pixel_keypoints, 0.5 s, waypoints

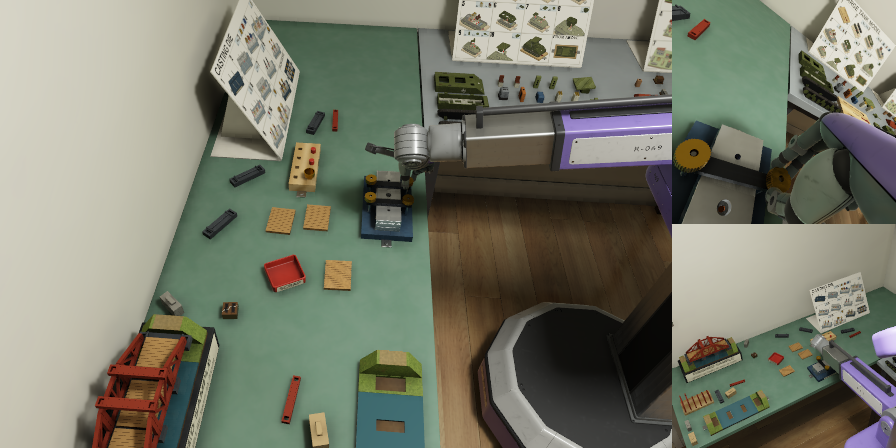R 172 -105 1295, -3 66 75, 39 -68 62, 17, tips 14 32 121, 23 64 123, 6 63 122, -8 29 64, -17 31 57. Base. Camera 975, 2 -66 -75

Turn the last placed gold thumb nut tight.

R577374501566433508575431494t504517494i499489497m500494497r500500500l501500501 B500500500
